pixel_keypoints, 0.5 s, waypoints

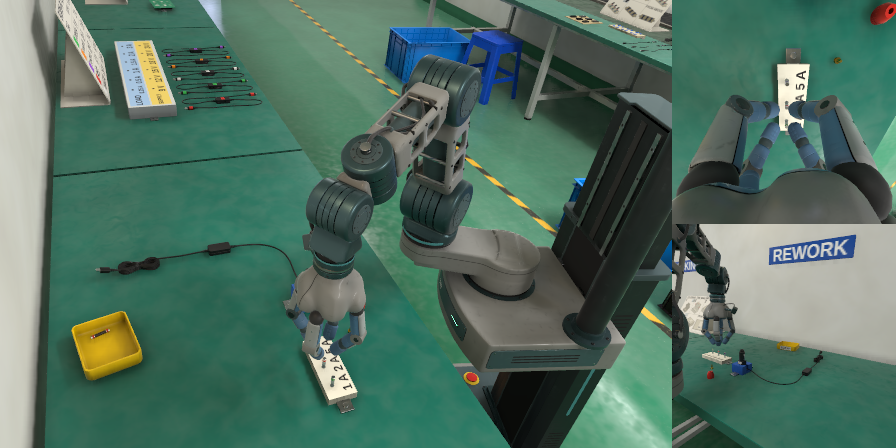R -20 191 869, -10 81 58, 92 30 -27, 23, tips 0 -21 157, 22 0 158, 0 21 158, -21 0 158. Base. Camera 1543, 9 -81 -58

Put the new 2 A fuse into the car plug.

R494606516477679514498691515t500500500i500500500m500500500r500500500 B500500500
